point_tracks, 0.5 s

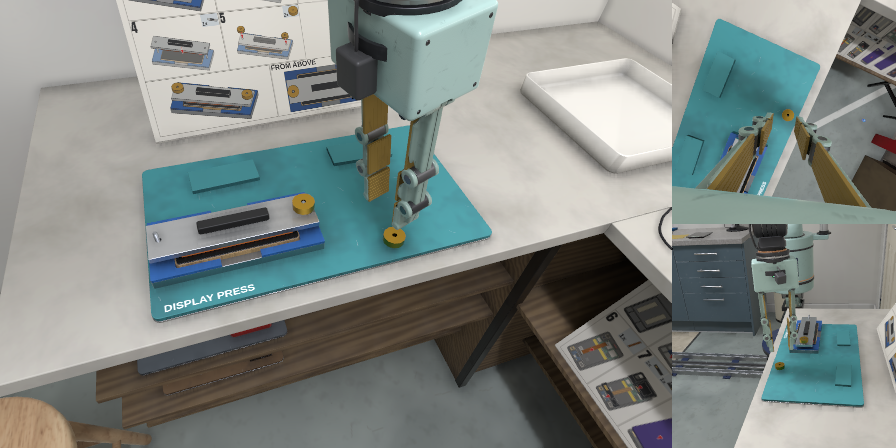R 67 -36 525, 4 62 78, 56 64 -53, 44. Base. Camera 461, 5 -67 -74
0: (397.0, 112.6, 0.431)
1: (374.1, 178.3, 0.542)
2: (407.5, 210.1, 0.508)
base: (0.000, 0.000, 0.000)

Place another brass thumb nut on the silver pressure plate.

0: (402.7, 133.3, 0.446)
1: (381.6, 192.3, 0.558)
2: (414.6, 223.9, 0.524)
